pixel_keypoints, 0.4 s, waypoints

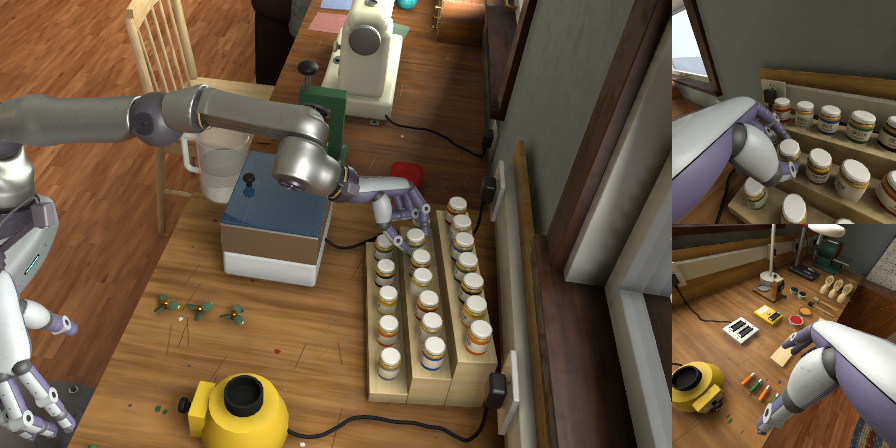R -324 177 800, 28 57 77, 14 77 -62, 106, tips 16 -12 136, 28 115 137, 6 116 138, -18 116 134. L 136 22 1187, 47 83 29, -74 55 -39, 7, tips 15 -28 137, 24 -70 138, 5 -32 78, -11 -28 71. Camera 907, 7 -74 -66

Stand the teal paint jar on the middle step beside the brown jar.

R160653500 L547434504571529503583513505t500501500i500499500m500500500r500500500
